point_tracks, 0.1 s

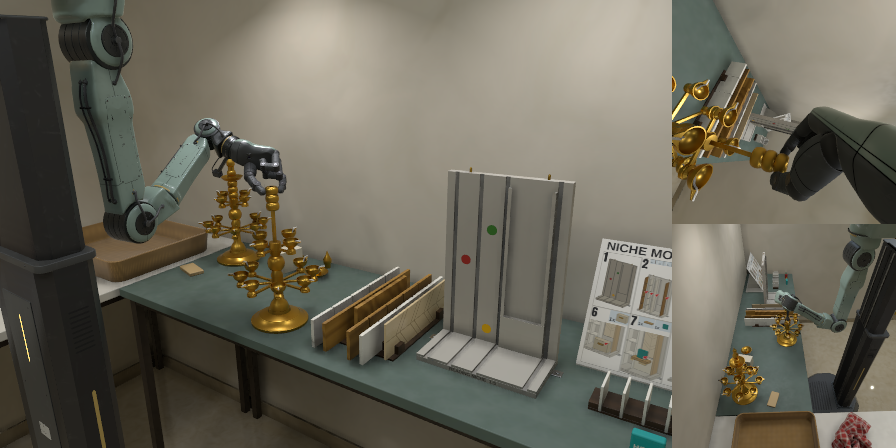R -169 -91 1387, 31 71 -64, 94 -14 30, 15, tips 19 32 148, 20 80 150, 8 54 76, -13 52 68. Base. Camera 1484, -3 -96 -29
0: (259.9, 159.1, 1.463)
1: (263.4, 189.0, 1.382)
2: (276.7, 187.4, 1.392)
3: (0.019, 0.032, 0.148)
4: (0.020, 0.080, 0.150)
5: (0.008, 0.054, 0.076)
6: (-0.013, 0.052, 0.068)
base: (0.000, 0.000, 0.000)

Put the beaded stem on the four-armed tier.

0: (260.0, 160.3, 1.464)
1: (266.4, 189.8, 1.385)
2: (273.9, 188.9, 1.391)
3: (0.020, 0.053, 0.142)
4: (0.024, 0.059, 0.143)
5: (0.008, 0.055, 0.076)
